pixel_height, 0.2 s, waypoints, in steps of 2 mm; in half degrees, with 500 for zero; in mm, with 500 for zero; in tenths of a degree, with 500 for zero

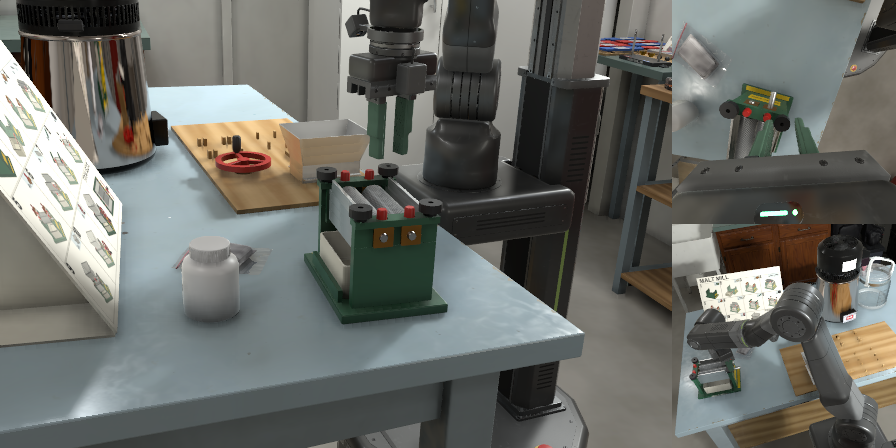R 76 266 966, 0 100 1, 80 0 60, 30. Base. Camera 1256, 1 36 93, 100 -3 0

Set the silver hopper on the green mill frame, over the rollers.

R380132498505483498500 B500500500
